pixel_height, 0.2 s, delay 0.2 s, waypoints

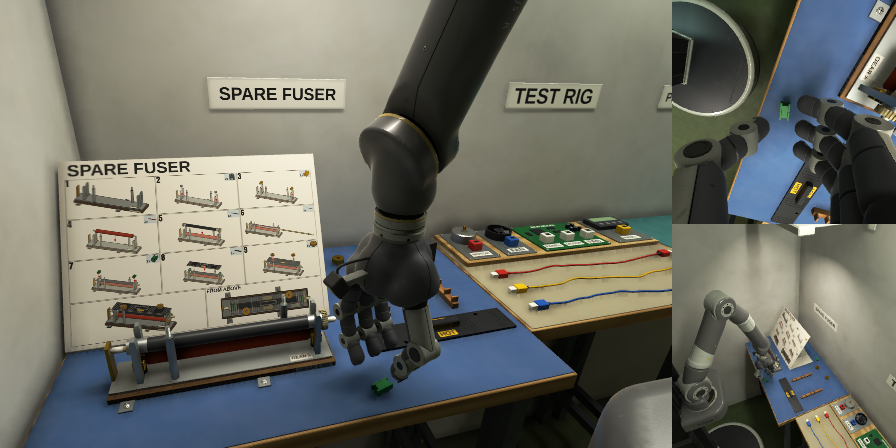R 79 366 424, 0 100 0, -57 0 82, 28, tips 0 -29 176, 30 23 178, 0 23 178, -30 23 178. Camera 440, 1 39 92, 100 -3 0

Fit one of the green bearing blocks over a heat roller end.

R384362054500499500497t500503499i500501500m500501500r500501500
